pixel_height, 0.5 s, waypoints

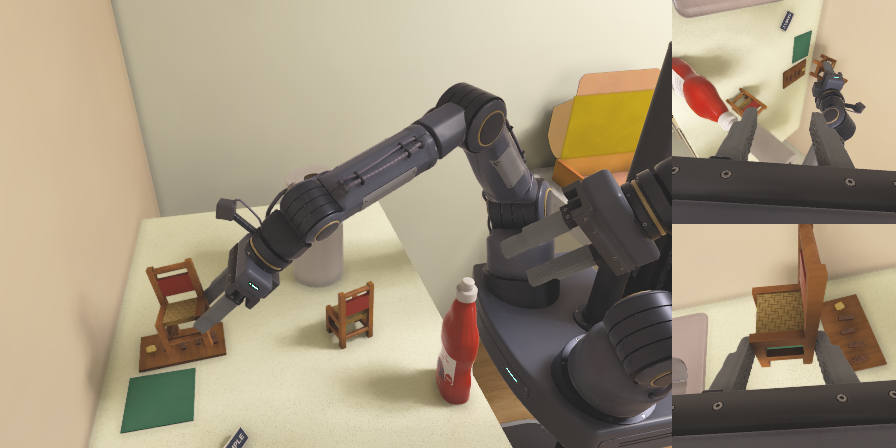R -203 513 584, -73 67 -14, -13 8 99, 57. L 212 351 476, -76 63 18, -65 -75 -10, 50. Base. Camera 686, -1 53 85, 100 2 0

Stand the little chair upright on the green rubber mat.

R169348107505492519490
